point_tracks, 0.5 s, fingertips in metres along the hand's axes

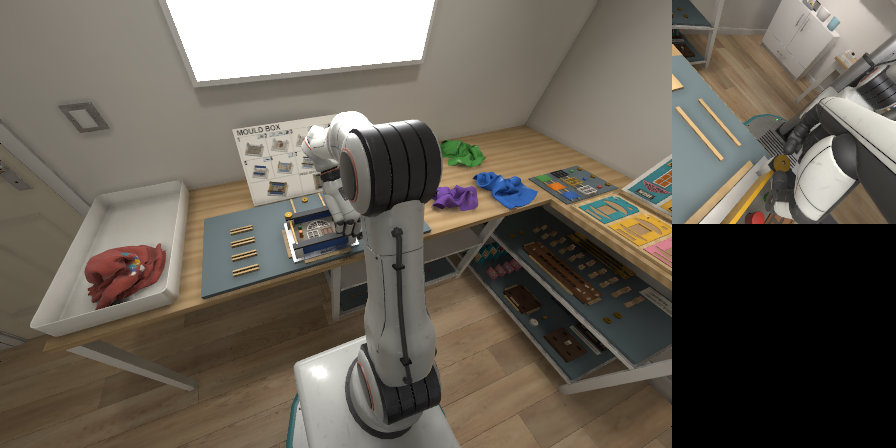R 49 25 775, -1 68 73, 60 59 -54, 16, tips 25 40 155, 24 92 157, 9 62 95, -14 58 84, -31 58 75. Base. Camera 669, 0 -68 -74
0: (352.2, 203.6, 0.687)
1: (346.5, 227.1, 0.785)
2: (353.4, 233.7, 0.765)
3 thumb: (0.025, 0.040, 0.155)
4 index: (0.024, 0.092, 0.157)
5 middle: (0.009, 0.062, 0.095)
6 ring: (-0.014, 0.058, 0.084)
7 little: (-0.031, 0.058, 0.075)
base: (0.000, 0.000, 0.000)

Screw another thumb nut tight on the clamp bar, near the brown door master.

0: (353.0, 203.2, 0.686)
1: (346.0, 231.0, 0.771)
2: (356.3, 229.1, 0.777)
3 thumb: (0.024, 0.041, 0.155)
5 middle: (0.008, 0.062, 0.105)
6 ring: (-0.014, 0.057, 0.094)
7 little: (-0.030, 0.056, 0.084)
